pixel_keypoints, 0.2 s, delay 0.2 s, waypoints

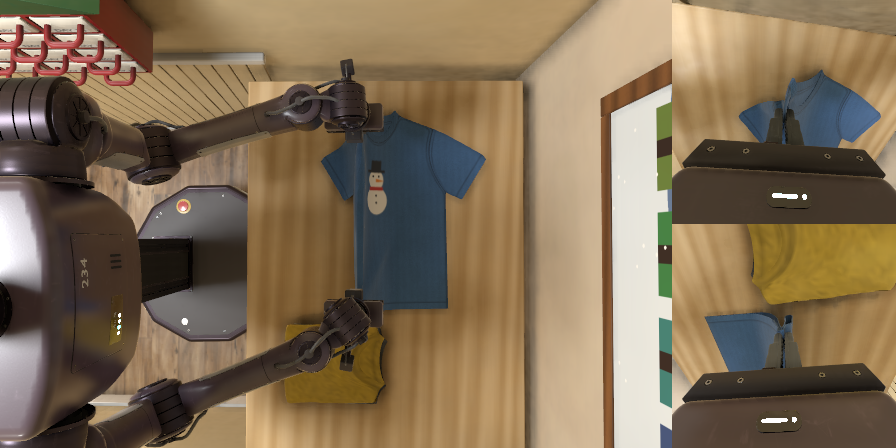R 49 173 1184, 15 2 99, -99 0 15, 3. L 50 -201 1192, 15 4 99, 99 0 -15, 4. Base. Camera 2092, -2 -3 -100

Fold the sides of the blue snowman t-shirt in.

R519636472534625474526625474 L521333472534352474526353474 B500500500
